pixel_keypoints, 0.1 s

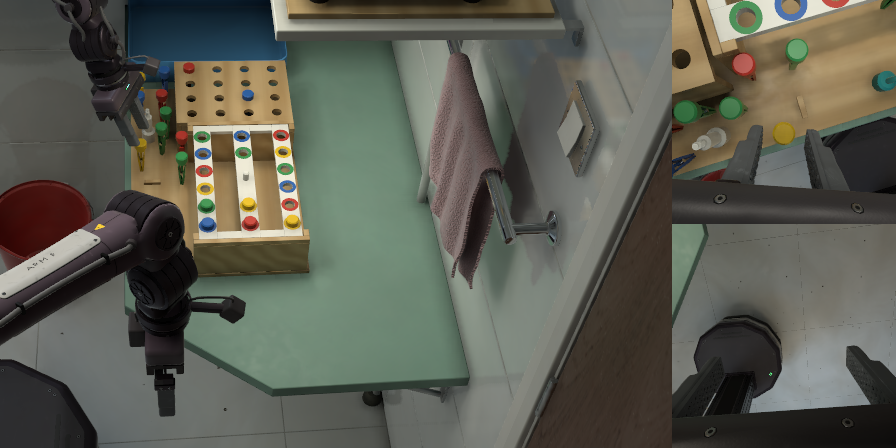R -226 195 1461, -9 65 76, 10 76 -64, 110. L -368 -172 2032, 24 69 68, -25 72 -65, 37. Base. Camera 2317, 9 -65 -76

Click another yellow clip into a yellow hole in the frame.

R329637500332656500332778500 L279292504301372509304361498 B500500500
